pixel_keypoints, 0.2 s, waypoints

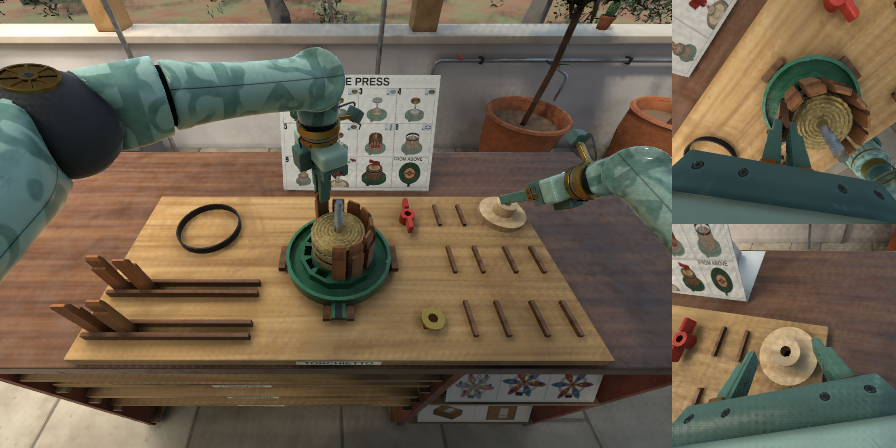R 421 -68 651, -25 7 97, 92 -29 26, 75. L -27 -61 559, 0 67 74, 50 64 -58, 8. Base. Head 0 48. Camera 552, 0 -67 -74

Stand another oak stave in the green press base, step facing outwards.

R737438500 L483373501489459506484450498 B500500500
